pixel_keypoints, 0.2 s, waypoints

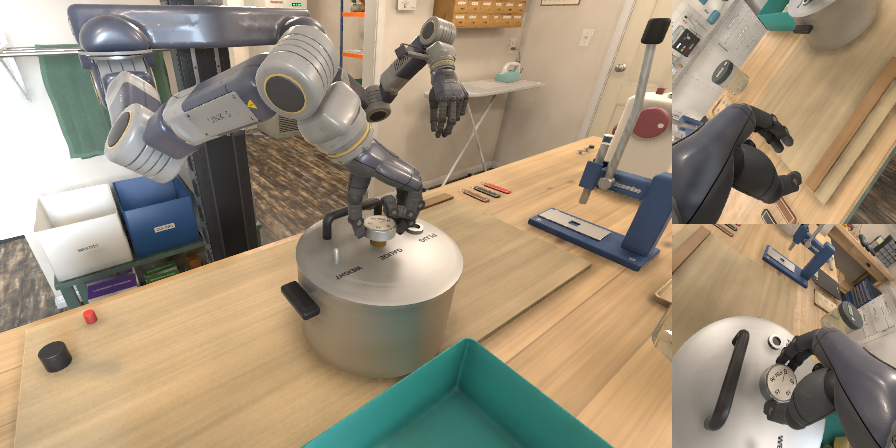R 63 2 507, -1 86 51, 94 -17 30, 43, tips 16 17 125, 24 76 126, 6 75 126, -10 40 66, -21 39 60. L 257 -239 899, -1 86 51, -16 -50 85, 31, tips 15 -24 124, 24 -70 126, 6 -70 126, -10 -40 66, -21 -39 60. Base. Camera 450, 0 -86 -50

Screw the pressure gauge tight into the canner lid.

R549378503528505505558496498t499505499i500498500m500497499r500500499l500500499 L608282500595352504605363496t500499500r500500499l499500499 B500500500
